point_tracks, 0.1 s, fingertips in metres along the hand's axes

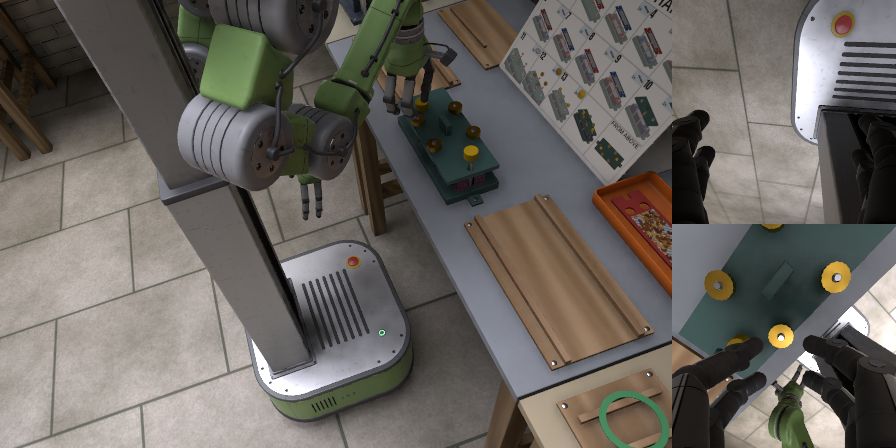R 145 -237 1024, 15 60 78, -49 73 -47, 34, tips 18 -25 147, 18 25 146, -18 25 147, -18 -25 146. L -86 -85 1454, -12 57 81, 30 80 -52, 126, tips 18 74 147, 18 -74 147, -18 -74 147, -18 74 147. Base. Camera 1601, -15 -60 -78
0: (406.7, 48.6, 0.929)
1: (415.2, 93.1, 1.036)
2: (403.4, 110.3, 1.011)
3 thumb: (0.018, -0.025, 0.147)
4 index: (0.018, 0.025, 0.146)
5 middle: (-0.018, 0.025, 0.147)
6 ring: (-0.018, -0.025, 0.146)
10: (307.4, 163.9, 1.356)
11: (311.1, 213.2, 1.416)
12: (297.1, 172.5, 1.491)
13 thumb: (0.018, 0.074, 0.147)
14 index: (0.018, -0.074, 0.147)
15 middle: (-0.018, -0.074, 0.147)
16 ring: (-0.018, 0.074, 0.147)
base: (0.000, 0.000, 0.000)

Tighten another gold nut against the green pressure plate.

0: (410.8, 54.3, 0.916)
1: (414.8, 98.3, 1.025)
2: (411.5, 116.9, 0.995)
5 middle: (-0.018, 0.024, 0.147)
10: (307.5, 163.9, 1.356)
11: (311.2, 213.3, 1.416)
12: (297.2, 172.5, 1.491)
